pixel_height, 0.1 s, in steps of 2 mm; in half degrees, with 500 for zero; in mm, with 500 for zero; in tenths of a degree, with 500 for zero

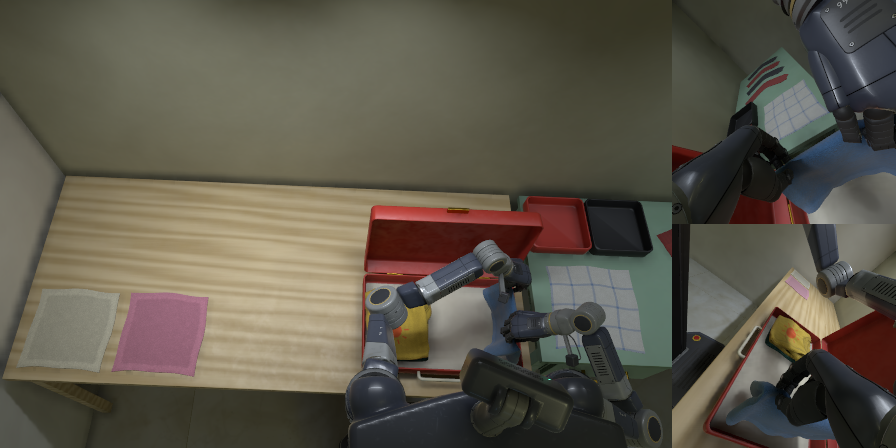R 542 1486 417, 0 100 1, -99 0 15, 4, tips 14 41 123, 20 60 126, 5 60 125, -13 54 122, -28 56 109. L 548 1485 570, 0 100 0, -100 0 -7, 4, tips 16 -42 122, 21 -62 126, 4 -61 125, -12 -55 122, -27 -57 110. Base. Camera 2450, 2 89 46, 100 -3 0

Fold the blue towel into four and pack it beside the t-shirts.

R513340474500500500496t505527487i500482493m500492497r500499500l500500500 L508289474500500500496t503476488i499519493m501508497r500500499l500500500 B500500500
